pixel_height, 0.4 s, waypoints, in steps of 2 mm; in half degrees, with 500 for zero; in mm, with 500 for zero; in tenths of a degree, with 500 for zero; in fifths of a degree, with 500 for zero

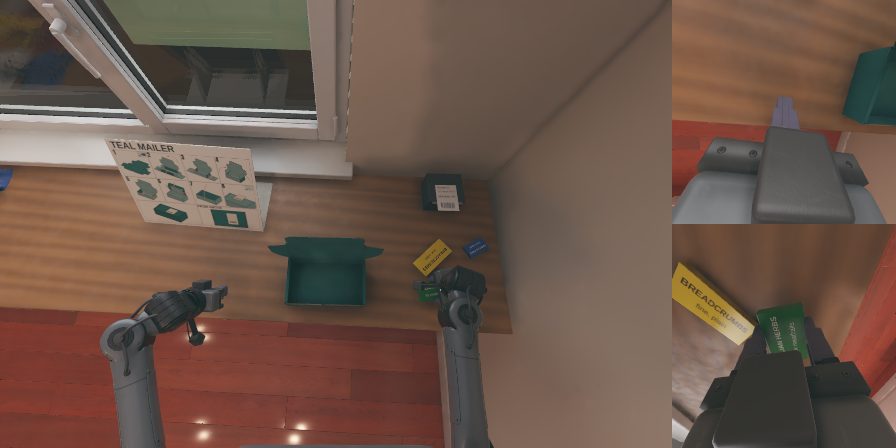R 306 855 119, 3 100 7, 16 6 -99, 55. L -324 805 109, 14 93 33, 99 -13 -7, 0. Base. Head 0 69. Camera 1645, 0 93 36, 100 0 0

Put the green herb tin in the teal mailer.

R417288410526441488490 L222290420500500500501 B500501500 E501500
